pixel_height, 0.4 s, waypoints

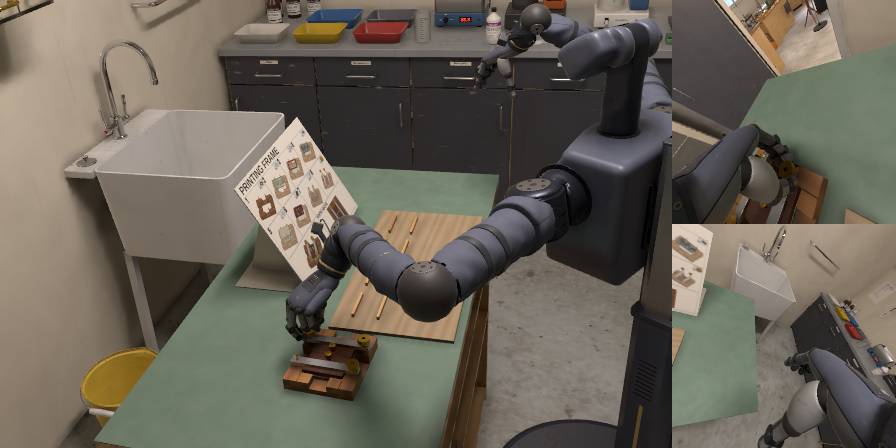R 365 674 1831, 0 100 0, -66 0 76, 96, tips 15 -12 123, 21 106 124, 4 106 125, -13 107 122, -28 104 102. L -131 909 1170, 0 100 0, 86 0 51, 18, tips 16 -30 124, 23 -63 125, 6 -63 125, -10 -40 61, -21 -39 55. Base. Camera 966, -4 50 87, 100 8 0

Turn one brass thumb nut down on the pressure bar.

R494088293500500500500 L308329056500600500484t500485495i499506498m500507497r500500497l500499497 B500500500
